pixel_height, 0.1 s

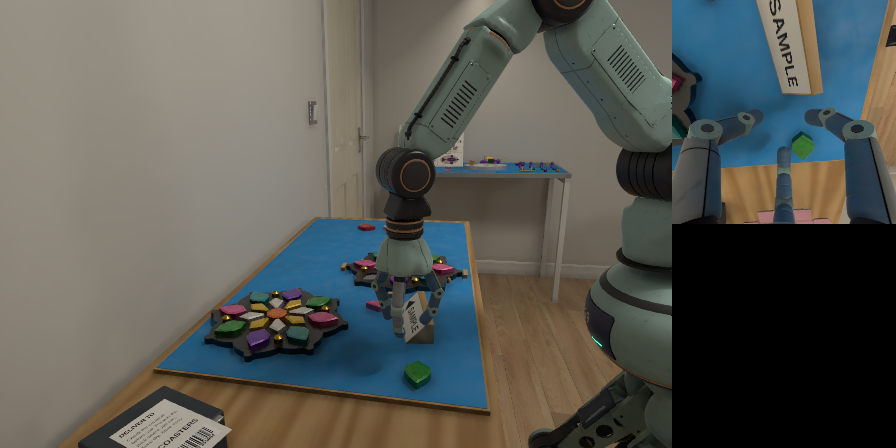R 105 360 688, 1 100 0, 66 0 -75, 54, tips 0 -35 147, 30 18 147, -30 17 147. Base. Camera 433, -1 26 96, 100 3 0

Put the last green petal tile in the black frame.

R413337069500466500499t500499501i500500500m500500500
